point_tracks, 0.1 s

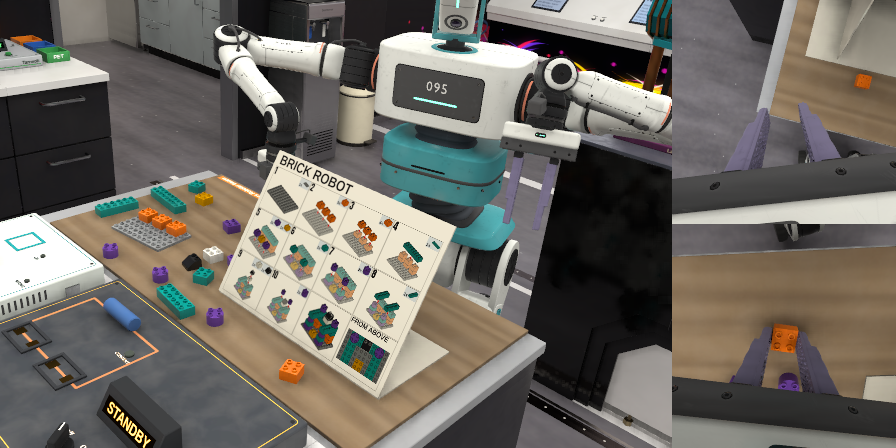R -133 1 1609, -6 89 44, 56 40 -72, 34. L 332 -7 1241, -19 97 12, -92 -22 32, 40. Base. Camera 748, 6 -89 -44
0: (279.1, 175.7, 1.556)
1: (271.8, 219.0, 1.629)
2: (283.6, 228.3, 1.590)
10: (536.4, 152.8, 1.226)
11: (504.2, 215.3, 1.250)
12: (538.3, 222.8, 1.231)
base: (0.000, 0.000, 0.000)

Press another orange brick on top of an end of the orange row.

0: (279.1, 175.6, 1.556)
1: (274.0, 220.6, 1.622)
2: (281.5, 226.5, 1.597)
10: (536.4, 152.8, 1.226)
11: (504.2, 215.4, 1.250)
12: (538.3, 222.8, 1.231)
